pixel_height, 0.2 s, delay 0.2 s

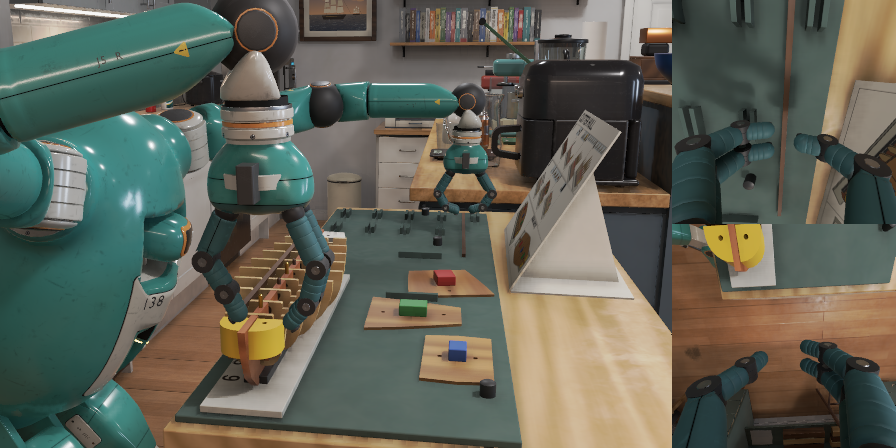R -62 218 613, 2 100 1, 99 -2 -16, 34, tips 0 -26 145, 12 25 146, -12 25 147. L 267 333 1509, 0 100 0, 99 0 -16, 18, tips 0 18 130, 12 -17 131, -12 -17 131. Base. Camera 384, 0 23 97, 100 0 0

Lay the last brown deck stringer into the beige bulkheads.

R265305166500500500499t500500500i500501500m500500500 L463213051500500500501t500499500i500501500m500501500 B500549500
